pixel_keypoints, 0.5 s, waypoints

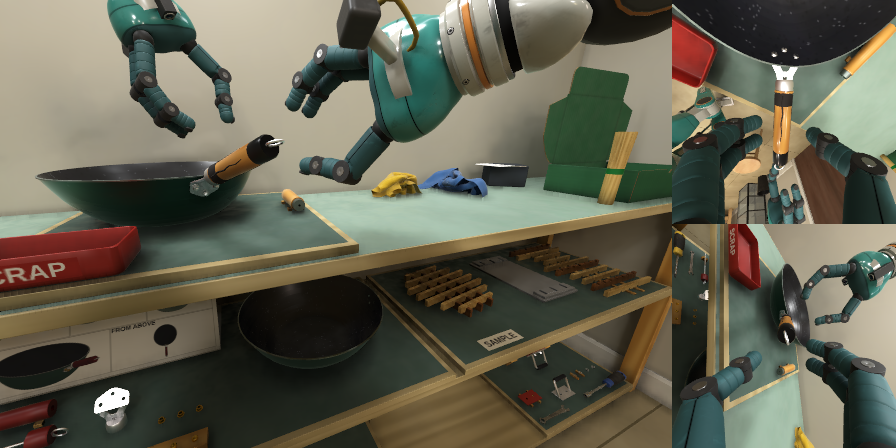R -28 -94 280, -75 14 65, -10 -99 10, 48, tips 0 -33 146, 12 32 147, -12 32 147. L -175 -142 355, 39 88 29, 54 -47 70, 48, tips 0 33 146, 12 -32 147, -12 -32 147. Base. Camera 941, 0 -95 -30

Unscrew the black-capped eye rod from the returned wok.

R578279499452388425487343566t500500499i500500500m500500500 L321208512394345515348362507t500500500i500499500m500499500 B500500500
